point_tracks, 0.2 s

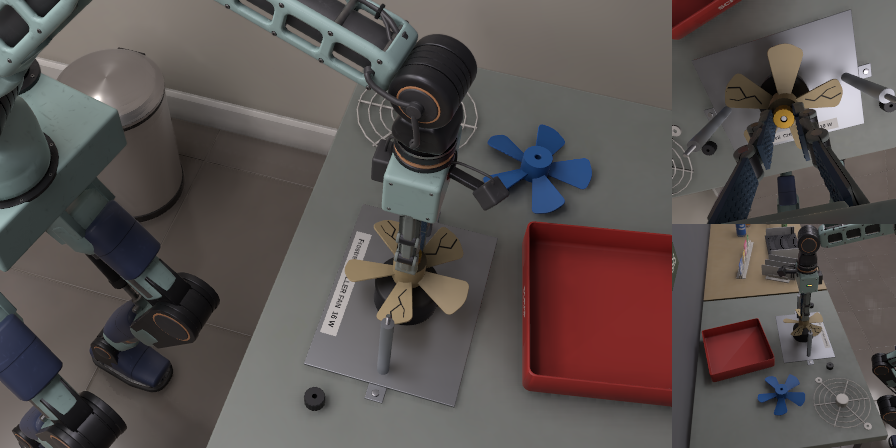R 90 28 1082, 0 58 82, -32 78 -55, 24. Base. Camera 1018, 0 -58 -82
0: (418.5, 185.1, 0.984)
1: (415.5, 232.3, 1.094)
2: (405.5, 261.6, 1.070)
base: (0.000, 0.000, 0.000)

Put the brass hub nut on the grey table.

0: (418.6, 185.0, 0.984)
1: (409.9, 234.5, 1.092)
2: (411.2, 259.2, 1.072)
